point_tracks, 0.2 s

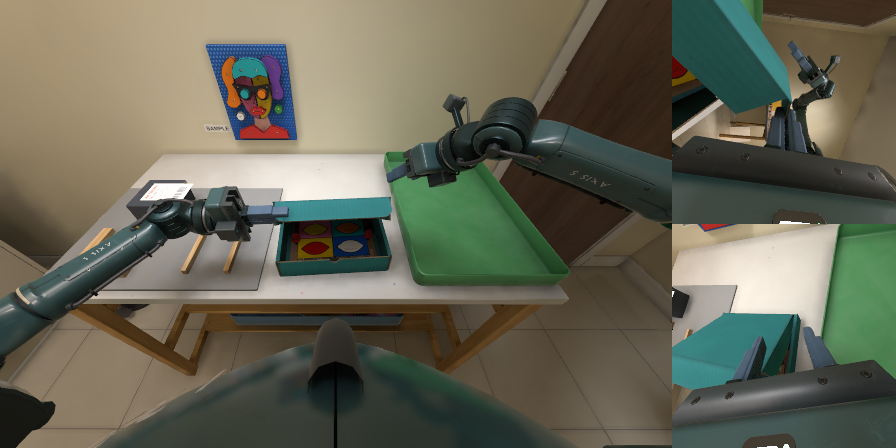R 146 -104 508, -36 10 93, 91 -16 38, 53. L -102 -19 456, 100 -4 4, 1 -60 -80, 2. Base. Head 0 46. Camera 500, 0 -70 -72
0: (448.2, 153.7, 0.397)
1: (388.9, 175.7, 0.494)
2: (416.4, 173.0, 0.522)
10: (218.2, 215.7, 0.451)
11: (280.7, 209.4, 0.447)
12: (282.7, 216.8, 0.465)
base: (0.000, 0.000, 0.000)
head: (-0.001, 0.799)

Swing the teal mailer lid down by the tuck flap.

0: (432.5, 144.8, 0.432)
1: (368.8, 173.7, 0.502)
2: (403.6, 168.3, 0.564)
10: (220.4, 223.6, 0.460)
11: (281.7, 218.8, 0.454)
12: (283.6, 222.9, 0.473)
